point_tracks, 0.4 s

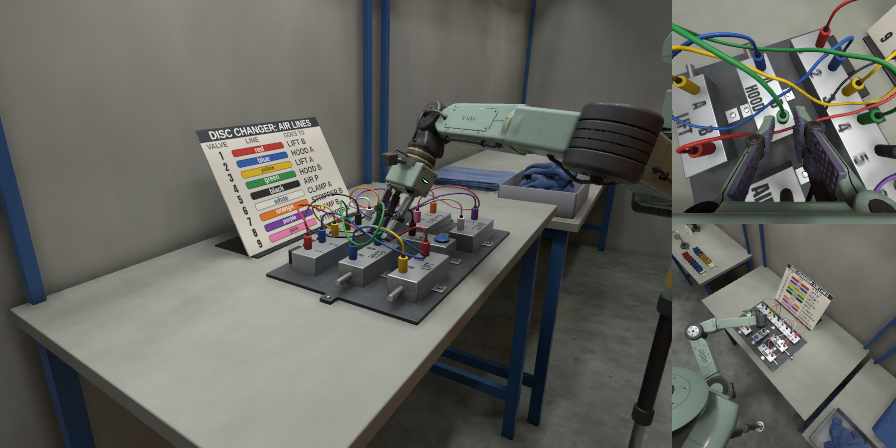R 97 12 882, -46 89 0, -52 -27 81, 24. Base. Camera 362, -2 -95 -31
0: (409.8, 176.5, 0.882)
1: (389.4, 231.8, 0.864)
2: (376.4, 225.9, 0.899)
base: (0.000, 0.000, 0.000)

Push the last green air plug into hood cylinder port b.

0: (413.8, 168.2, 0.880)
1: (393.5, 223.4, 0.862)
2: (380.2, 217.7, 0.898)
